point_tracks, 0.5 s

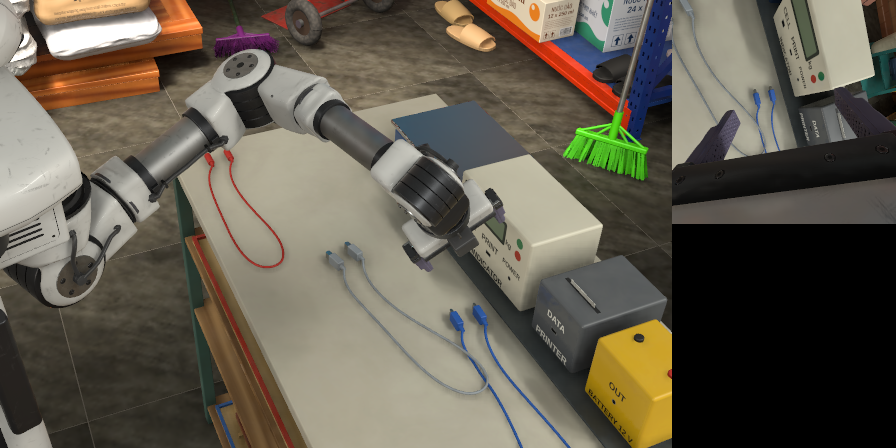R 175 21 1239, 30 26 92, 82 -57 -11, 110. Base. Camera 999, 0 -78 -63
0: (444.3, 214.6, 1.129)
1: (422.0, 264.1, 1.246)
2: (499.4, 211.6, 1.232)
base: (0.000, 0.000, 0.000)

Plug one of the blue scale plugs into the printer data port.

0: (449.9, 231.9, 1.165)
1: (439.1, 270.8, 1.279)
2: (491.3, 235.6, 1.270)
